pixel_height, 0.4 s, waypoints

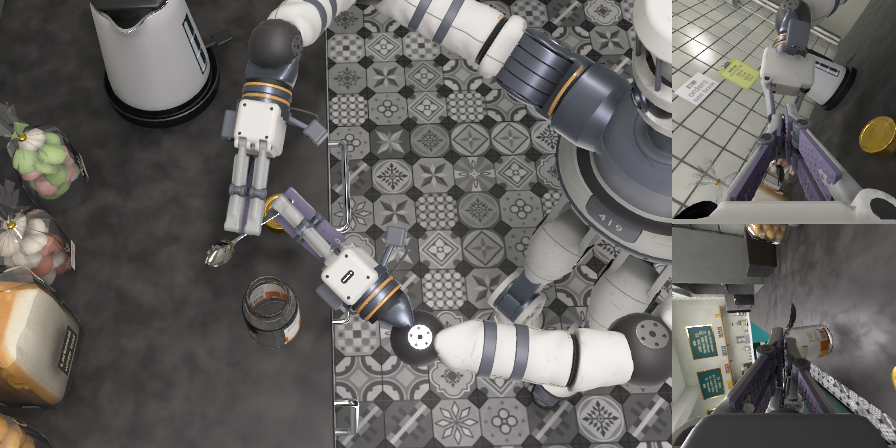R -131 895 467, -17 37 -91, 5 93 36, 2. L -78 886 480, -70 -19 69, 20 88 44, 2. Camera 1024, -2 89 46, 100 2 0

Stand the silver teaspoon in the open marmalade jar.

R244220129500500500520 L286207137500500500498
